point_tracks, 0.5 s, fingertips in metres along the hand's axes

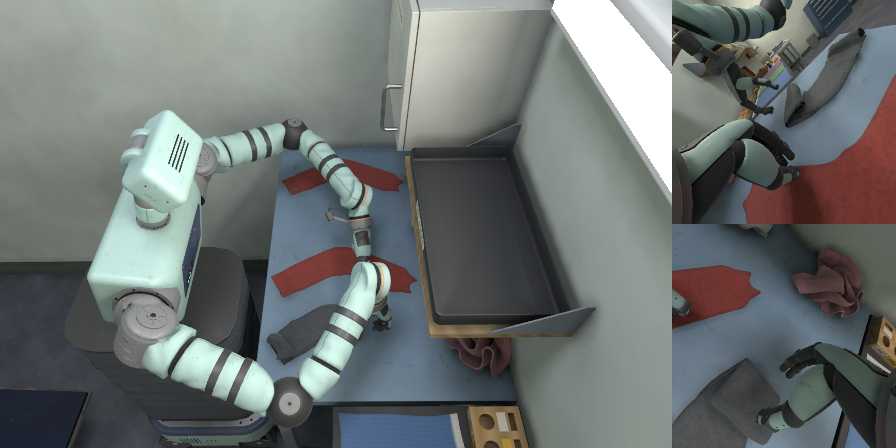R 72 236 1111, -48 48 73, 86 43 28, 55, tips 13 5 104, 18 73 105, 3 73 105. L 70 122 1235, 6 74 67, -20 -65 73, 9, tips 13 -29 104, 18 -50 105, 3 -50 105. Base. Camera 1072, -2 -63 -77
0: (392.2, 301.2, 1.023)
1: (351.4, 312.6, 1.100)
2: (376.9, 323.9, 1.121)
3 thumb: (0.013, 0.005, 0.104)
4 index: (0.018, 0.073, 0.105)
5 middle: (0.003, 0.073, 0.105)
10: (359.7, 236.0, 1.154)
11: (359.3, 263.5, 1.245)
12: (361.7, 271.1, 1.224)
13 thumb: (0.013, -0.029, 0.104)
14 index: (0.018, -0.050, 0.105)
15 middle: (0.003, -0.050, 0.105)
base: (0.000, 0.000, 0.000)

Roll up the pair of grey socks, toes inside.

0: (392.7, 302.8, 1.047)
1: (349.9, 311.2, 1.119)
2: (373.5, 323.5, 1.145)
10: (359.7, 236.0, 1.154)
11: (359.3, 263.5, 1.245)
12: (361.8, 271.1, 1.224)
13 thumb: (0.013, -0.028, 0.104)
